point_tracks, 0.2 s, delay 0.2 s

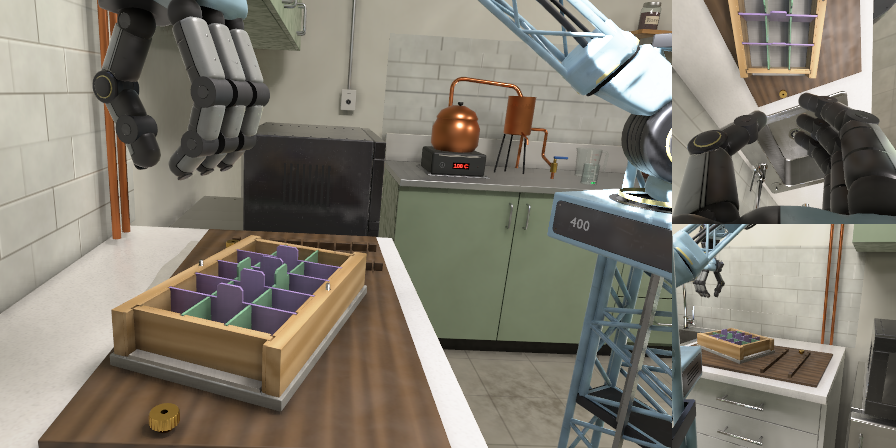R -141 -69 435, -3 97 24, 93 11 -34, 40, tips 0 -36 176, 30 27 178, 0 27 178, -30 27 178. Camera 331, 6 -96 -26
0: (169.6, -0.3, 0.406)
1: (149.8, 143.5, 0.445)
2: (205.1, 147.4, 0.425)
3: (0.000, -0.036, 0.176)
4: (0.030, 0.027, 0.178)
5: (0.000, 0.027, 0.178)
6: (-0.030, 0.027, 0.178)

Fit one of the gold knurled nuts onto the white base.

0: (157.5, 68.1, 0.395)
1: (135.7, 211.3, 0.424)
2: (190.6, 213.8, 0.425)
3: (0.000, -0.028, 0.174)
4: (0.030, 0.026, 0.177)
5: (0.000, 0.026, 0.177)
6: (-0.030, 0.026, 0.177)
